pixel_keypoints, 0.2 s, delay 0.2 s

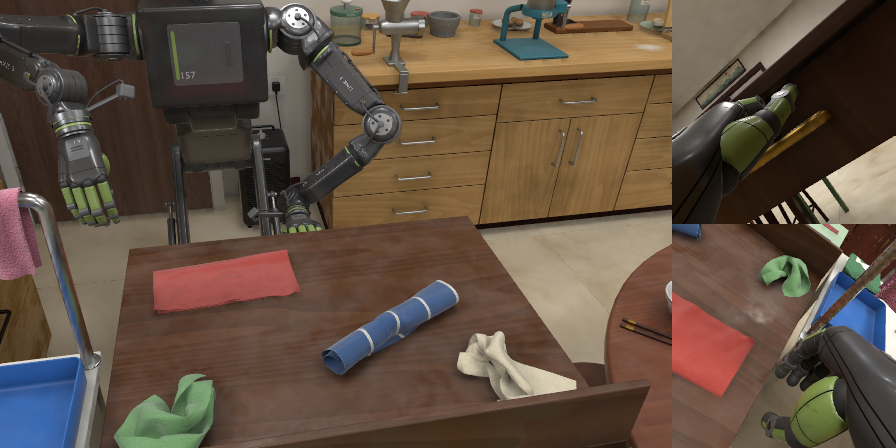R -396 -25 1068, 15 80 58, 29 53 -80, 36, tips 15 21 124, 21 72 125, 4 72 125, -13 73 121, -27 75 109. L -79 91 1350, 16 92 -35, -11 37 92, 0, tips 64 -96 80, 23 -81 105, 5 -84 111, -13 -79 106, -33 -86 110. Base. Camera 1496, 1 -84 -54

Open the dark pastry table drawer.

R250389500276466498276489502t500500500i500500500m500500500r500500500 L457492504464568504464563504t501500499i500499500m500499500r500500500l499497499 B500500500
